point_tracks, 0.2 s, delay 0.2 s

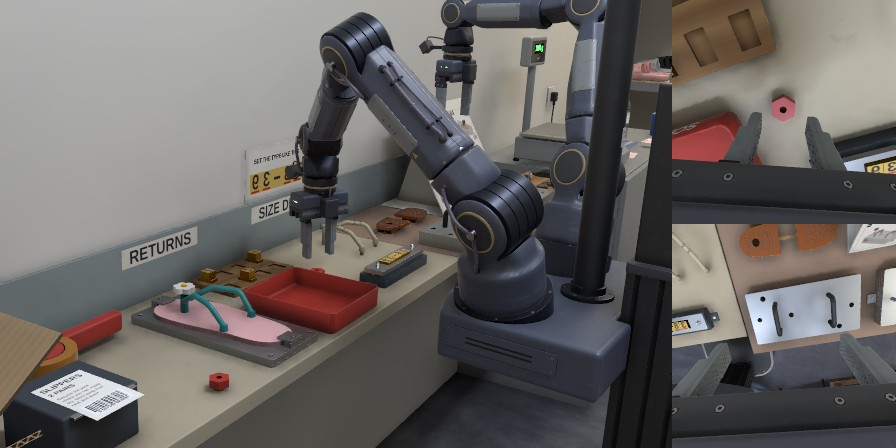R 271 -259 1867, -4 96 27, 59 -20 78, 110. L -36 52 1612, -3 96 27, 81 -13 56, 43. Camera 1351, 4 -96 -27
0: (455.8, 58.8, 1.835)
1: (438.2, 114.1, 1.816)
2: (464.8, 109.0, 1.918)
10: (318.6, 190.5, 1.579)
11: (330.2, 246.4, 1.629)
12: (304.0, 251.3, 1.594)

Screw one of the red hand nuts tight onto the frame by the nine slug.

0: (456.0, 58.7, 1.834)
1: (438.4, 113.9, 1.816)
2: (465.0, 108.8, 1.918)
10: (318.8, 197.0, 1.582)
11: (329.4, 252.6, 1.634)
12: (303.7, 257.6, 1.596)
